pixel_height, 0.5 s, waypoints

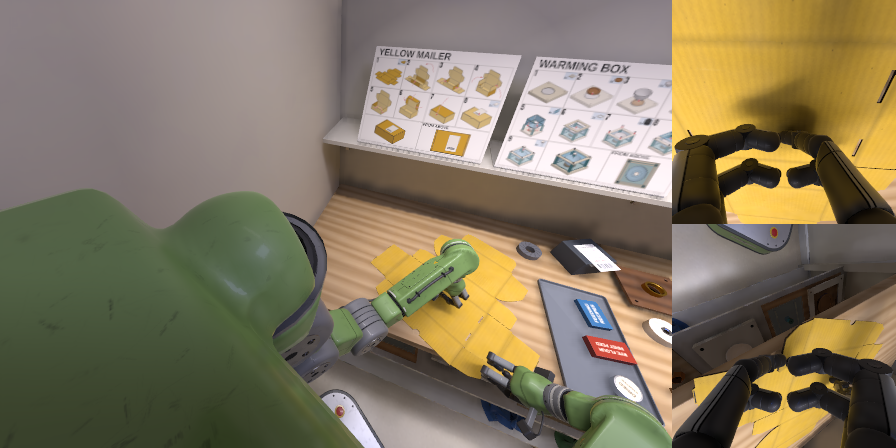R 402 696 125, -24 86 45, -73 -47 50, 0, tips 0 -5 148, 18 11 108, -18 11 108, -18 -11 108. L 368 723 362, 20 98 9, -63 6 77, 0, tips 0 1 147, 18 -11 108, -18 -11 108, -18 11 108. Base. Head 54 46. Camera 742, 0 72 69, 100 0 0

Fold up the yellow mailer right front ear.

R485366057501500501500t501511496i500501501m500500500r500500500 L440294006499500501503t503507504i500500500m500500500r500500501 B500500500
